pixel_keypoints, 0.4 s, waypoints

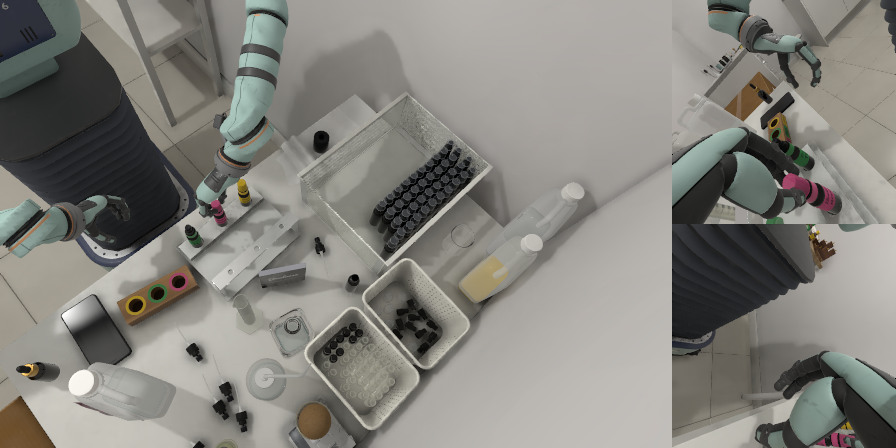R -437 6 863, 20 48 85, 19 -87 45, 38, tips 13 14 105, 20 64 106, 5 65 105. L -245 -39 879, -11 39 92, 64 -67 36, 11, tips 12 -25 105, 20 -49 106, 5 -49 105. Base. Camera 928, 9 -38 -92

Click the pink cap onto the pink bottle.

R238454501275524499288482502t500500500i500500500m500500500 L370427500383465498376474502t502487496i499507498m500505498 B500500500
